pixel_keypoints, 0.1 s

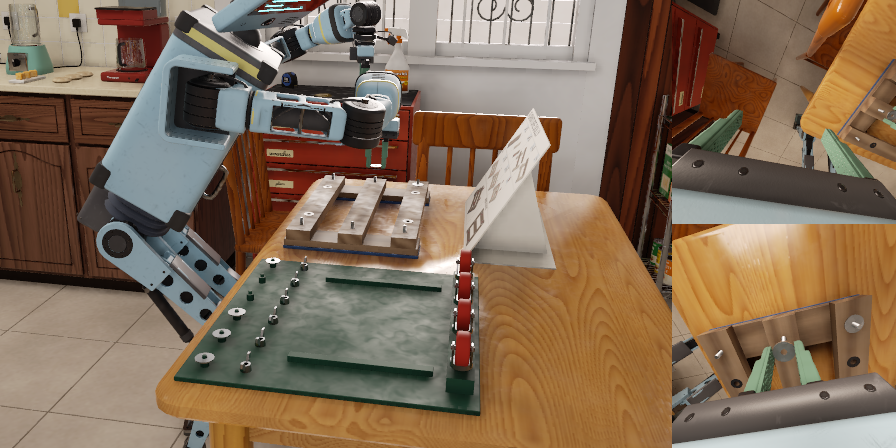R 108 -164 1918, -2 94 33, 98 8 -16, 29. L 84 -416 2155, -1 94 33, 2 33 -94, 110. Base. Camera 1338, 2 -94 -33

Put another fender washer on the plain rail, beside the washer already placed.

R541354503531419503546421504 L528232500 B500500500
